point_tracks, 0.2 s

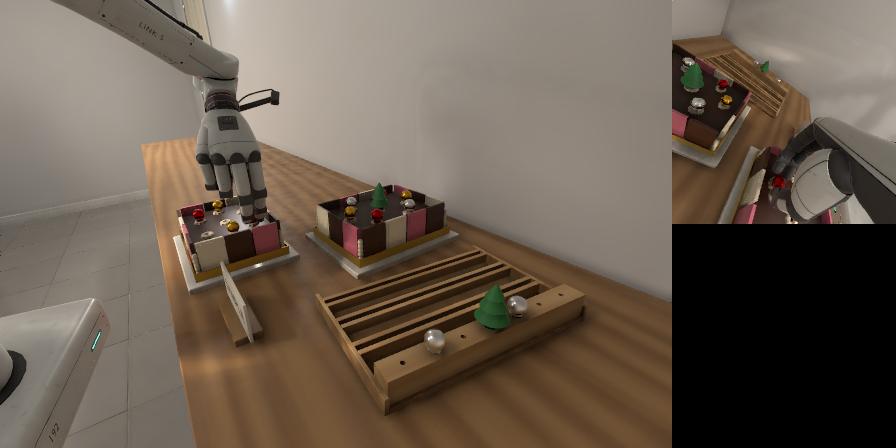R -168 -28 652, 4 93 38, 34 34 -88, 21, tips 21 44 177, 34 86 178, 9 87 179, -14 61 80, -31 59 72. Camera 1121, -6 -91 -41
0: (241.4, 147.4, 0.607)
1: (249.1, 205.6, 0.670)
2: (251.5, 211.9, 0.634)
3: (0.021, 0.044, 0.177)
4: (0.034, 0.086, 0.178)
5: (0.009, 0.087, 0.179)
6: (-0.014, 0.061, 0.080)
7: (-0.031, 0.059, 0.072)

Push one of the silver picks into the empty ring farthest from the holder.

0: (240.1, 132.1, 0.591)
1: (247.9, 192.3, 0.660)
2: (251.0, 200.0, 0.612)
3: (0.021, 0.038, 0.177)
4: (0.034, 0.094, 0.178)
5: (0.009, 0.095, 0.178)
6: (-0.014, 0.058, 0.087)
7: (-0.030, 0.057, 0.079)
